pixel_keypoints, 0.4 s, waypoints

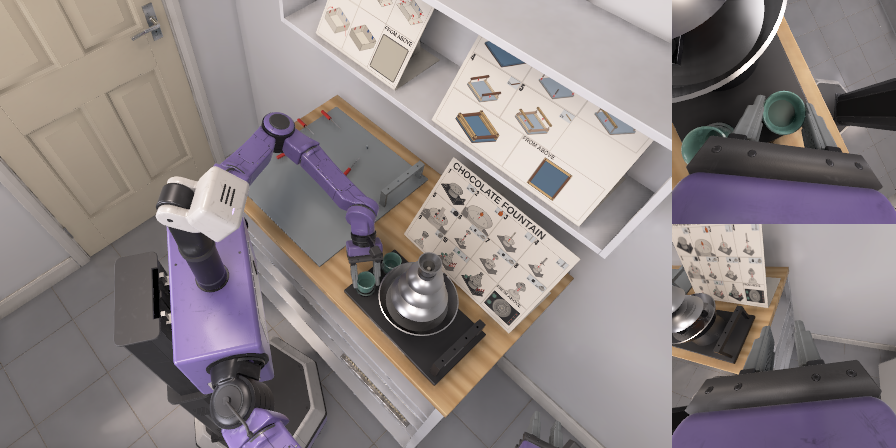R 429 411 1005, 40 -36 85, 89 39 -25, 31. L 85 161 1389, 7 92 39, -99 11 -8, 52. Base. Camera 1325, 0 -53 -85

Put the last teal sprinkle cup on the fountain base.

R704860500 L527529507518588507539584507 B500500500
